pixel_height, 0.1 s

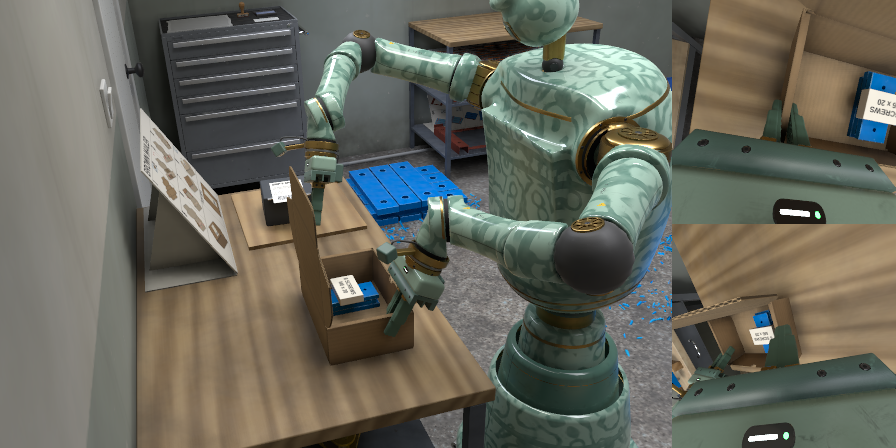R -76 599 1182, -14 88 -45, -20 42 88, 0. L 52 680 931, -46 88 -11, -25 -1 97, 9. Base. Camera 736, -3 46 89, 100 6 0

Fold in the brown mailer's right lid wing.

R305211141484504503500 L389325055500500500491
